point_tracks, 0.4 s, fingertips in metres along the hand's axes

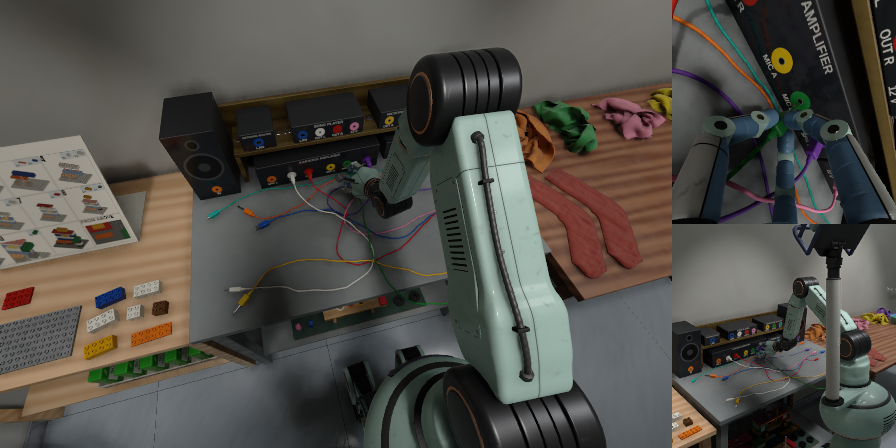R 50 -159 884, -34 -40 85, 69 -72 -7, 9, tips 0 -15 146, 7 3 146, -13 9 146. Base. Head -15 58. Camera 714, 0 -53 -85
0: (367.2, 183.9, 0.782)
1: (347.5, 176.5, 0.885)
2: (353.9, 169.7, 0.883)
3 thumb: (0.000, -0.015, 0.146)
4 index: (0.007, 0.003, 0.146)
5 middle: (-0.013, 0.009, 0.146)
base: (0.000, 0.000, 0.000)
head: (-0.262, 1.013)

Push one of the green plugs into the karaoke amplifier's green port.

0: (366.1, 181.3, 0.787)
1: (347.5, 173.4, 0.889)
2: (351.8, 168.8, 0.888)
3 thumb: (-0.001, -0.010, 0.144)
4 index: (0.004, 0.002, 0.145)
5 middle: (-0.007, 0.003, 0.143)
head: (-0.260, 1.011)
